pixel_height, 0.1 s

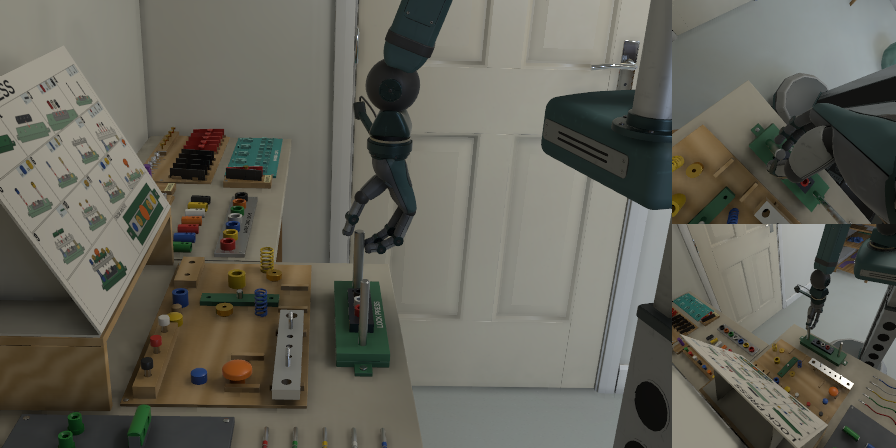R 50 451 1085, -60 80 -8, 79 60 11, 26, tips 15 26 124, 24 67 125, 6 67 125. Base. Camera 558, 1 37 93, 100 -3 0

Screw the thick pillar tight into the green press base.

R360234106500458500501t499500500i500500500 B500500500
